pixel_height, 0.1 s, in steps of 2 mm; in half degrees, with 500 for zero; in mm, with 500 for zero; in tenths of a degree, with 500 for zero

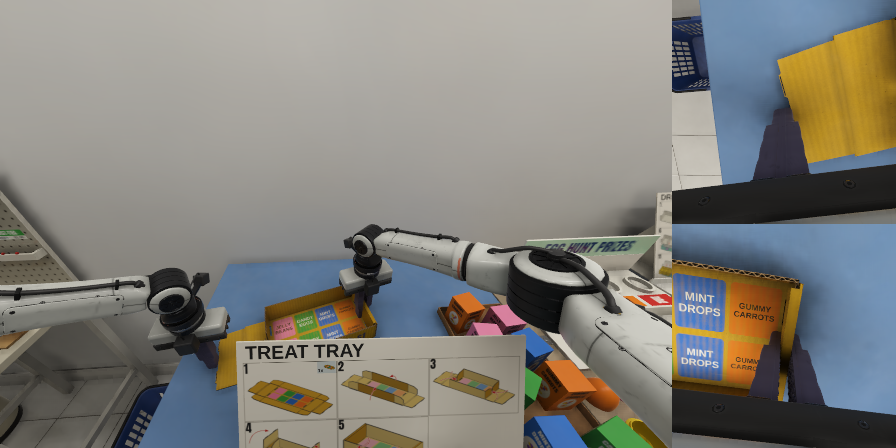R 76 563 412, 0 100 2, 94 0 34, 9. L -295 566 276, -2 100 4, 98 1 21, 0. Base. Camera 1378, 0 54 84, 100 0 0

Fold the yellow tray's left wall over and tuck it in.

R361314400499500500498 L214359406516501502500 B500500500
